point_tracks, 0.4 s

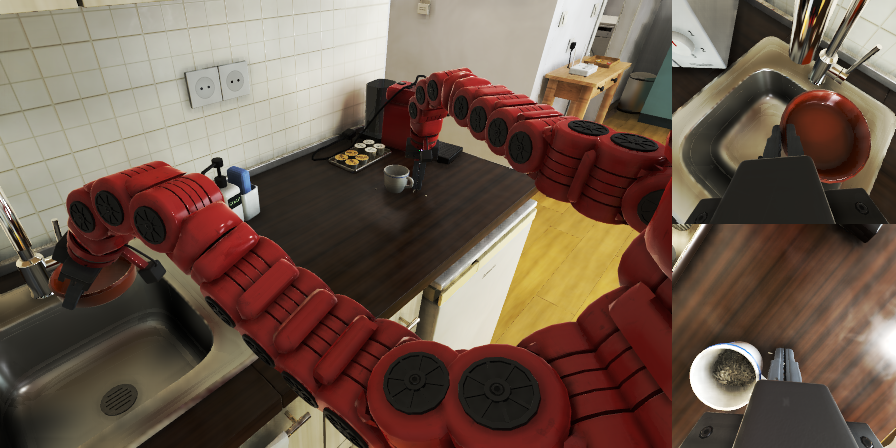R 222 -108 1112, 2 71 71, 98 10 -14, 1. L -406 114 625, -57 59 57, 6 -67 74, 7. Camera 1459, 1 -82 -57
0: (421.2, 147.1, 1.027)
1: (411.8, 183.4, 1.113)
2: (419.6, 184.1, 1.110)
10: (90.3, 254.5, 0.557)
11: (77.4, 289.4, 0.636)
12: (67.8, 303.7, 0.615)

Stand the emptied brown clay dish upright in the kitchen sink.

0: (422.4, 148.4, 1.023)
1: (409.9, 185.9, 1.104)
2: (418.8, 185.1, 1.108)
10: (90.3, 254.2, 0.556)
11: (76.1, 290.9, 0.632)
12: (69.1, 301.3, 0.618)
